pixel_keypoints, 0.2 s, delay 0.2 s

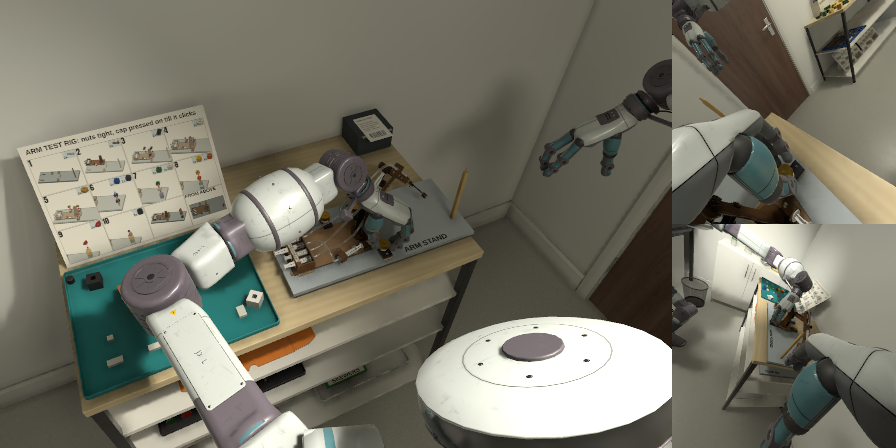R 576 -131 1209, -4 66 75, -100 -2 -4, 119, tips 21 -14 152, 30 130 154, 6 130 155. L 123 44 1245, -3 66 75, -100 3 -7, 22, tips 24 -34 154, 33 -75 153, 8 -78 154. Base. Camera 1015, 4 -67 -75

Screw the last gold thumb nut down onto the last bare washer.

R760357500t500500500i500500500m500500500 L555474501543526501555524502t499497499i500499500m500498500 B500500500
